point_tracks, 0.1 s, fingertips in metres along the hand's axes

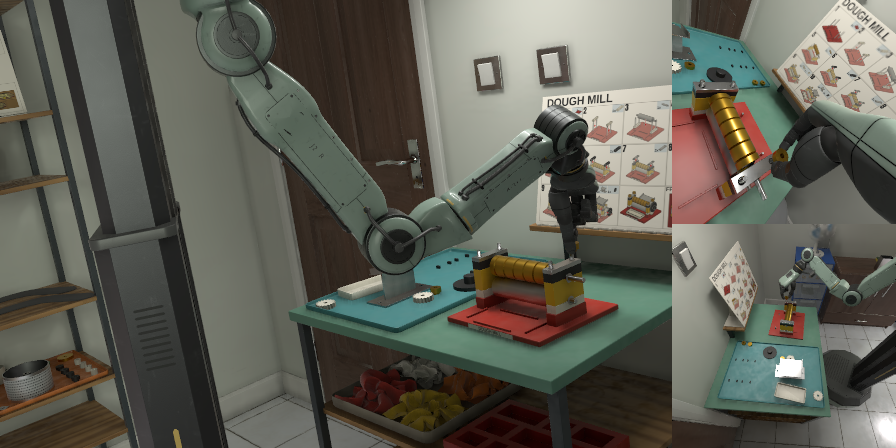R 451 33 1389, 17 96 20, 40 -26 88, 9, tips 20 37 149, 21 76 150, 8 54 76, -13 52 67. Base. Camera 1300, -16 -97 -20
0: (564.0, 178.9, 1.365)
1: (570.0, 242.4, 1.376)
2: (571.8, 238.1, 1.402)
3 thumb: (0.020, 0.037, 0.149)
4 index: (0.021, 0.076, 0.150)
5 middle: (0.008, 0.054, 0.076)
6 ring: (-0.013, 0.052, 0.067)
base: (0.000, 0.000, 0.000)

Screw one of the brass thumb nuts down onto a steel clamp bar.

0: (563.6, 183.2, 1.366)
1: (569.8, 245.8, 1.382)
2: (571.1, 242.9, 1.400)
3 thumb: (0.021, 0.051, 0.145)
4 index: (0.023, 0.062, 0.146)
5 middle: (0.008, 0.054, 0.075)
6 ring: (-0.013, 0.052, 0.068)
